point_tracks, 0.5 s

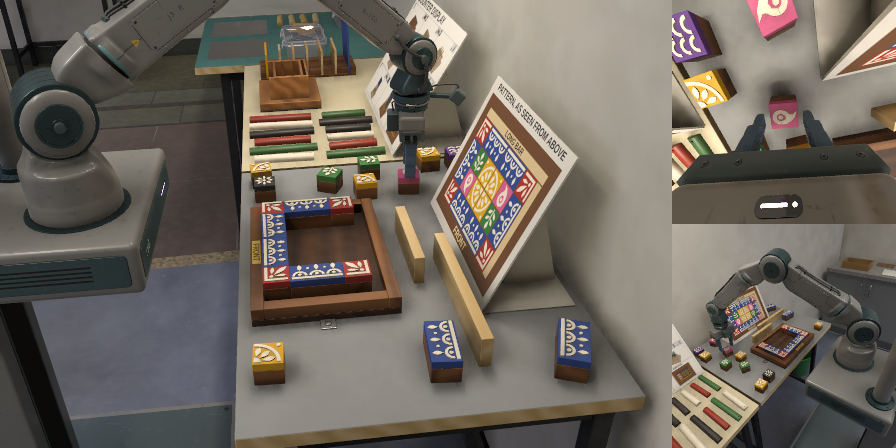R 145 -117 1318, 3 86 51, -4 51 -86, 52. Base. Camera 640, -3 -86 -52
0: (410.1, 106.2, 1.256)
1: (407.3, 155.9, 1.349)
2: (409.2, 171.9, 1.287)
base: (0.000, 0.000, 0.000)

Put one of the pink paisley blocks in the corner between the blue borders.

0: (409.5, 116.0, 1.266)
1: (406.8, 164.6, 1.359)
2: (408.7, 180.9, 1.297)
